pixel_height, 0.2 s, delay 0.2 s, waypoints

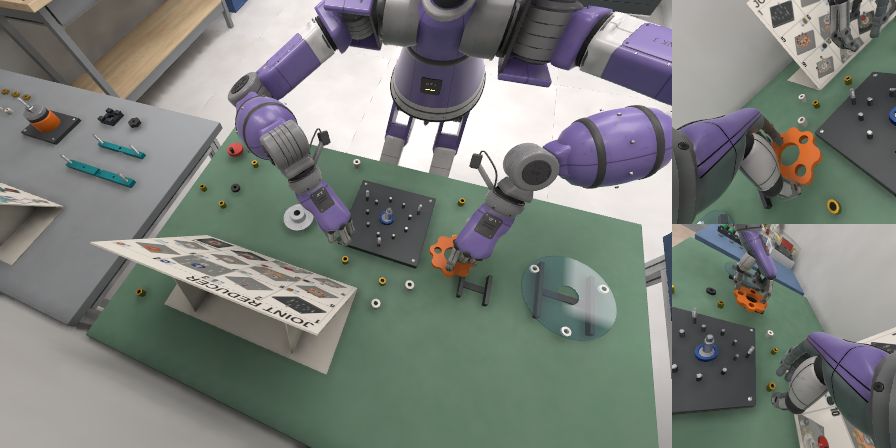R -44 594 310, 0 100 0, 63 0 -78, 25, tips 15 27 124, 24 67 125, 6 67 126, -10 40 67. L 217 622 258, -1 100 1, 60 0 80, 39, tips 15 -10 124, 15 -83 125, 6 -45 63, -10 -43 56. Base. Camera 696, -7 88 48, 100 8 0

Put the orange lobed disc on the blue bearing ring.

R336229102500499500499t500500500i500500500m500500500r500500500 L430231090502553503485t502473495i502528495m500500500r500500500 B500500500
